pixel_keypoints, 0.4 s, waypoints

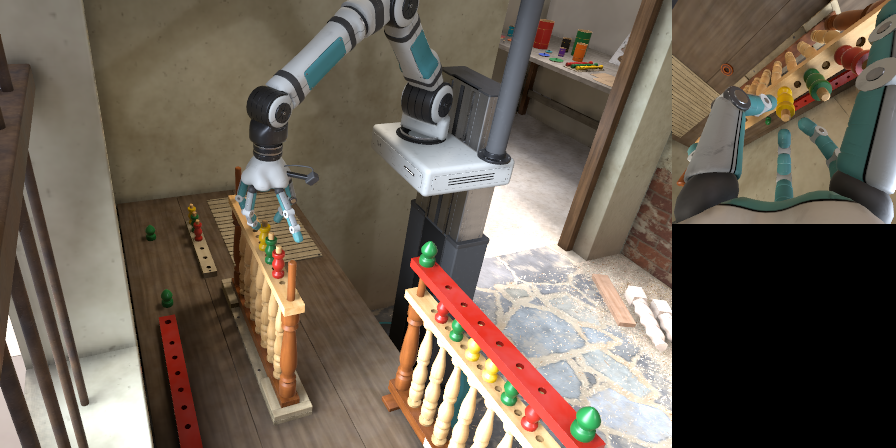R -155 -12 1183, -10 85 51, -92 12 -38, 39, tips 0 -27 146, 113 -37 129, 16 22 146, -16 22 146, -113 -37 129. Base. Camera 1004, 7 -85 -52

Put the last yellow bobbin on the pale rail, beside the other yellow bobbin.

R426367528438440526410443527t500500500i499500500m501501500r500500500l500500500
